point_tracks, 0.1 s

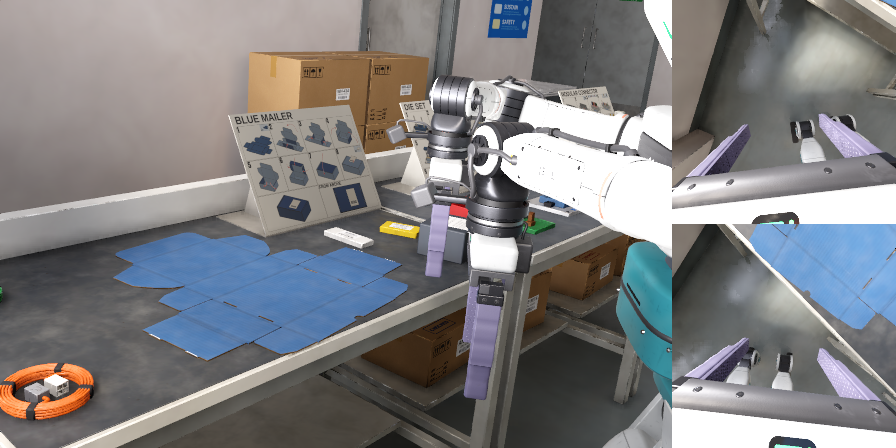R 163 49 1175, -7 95 31, 16 -29 94, 128. L 169 163 868, -7 95 31, 16 -29 94, 128. Base. Camera 1350, 7 -95 -30
0: (442.7, 182.6, 1.139)
1: (432.9, 268.9, 1.106)
2: (435.1, 239.0, 1.245)
10: (487.1, 265.6, 0.831)
11: (472.1, 330.8, 0.938)
12: (475.4, 388.6, 0.798)
base: (0.000, 0.000, 0.000)

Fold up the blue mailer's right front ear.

0: (441.3, 182.8, 1.141)
1: (431.9, 268.9, 1.108)
2: (434.2, 239.2, 1.247)
10: (484.6, 265.6, 0.833)
11: (470.3, 330.7, 0.940)
12: (473.1, 388.3, 0.801)
base: (0.040, -0.001, -0.068)
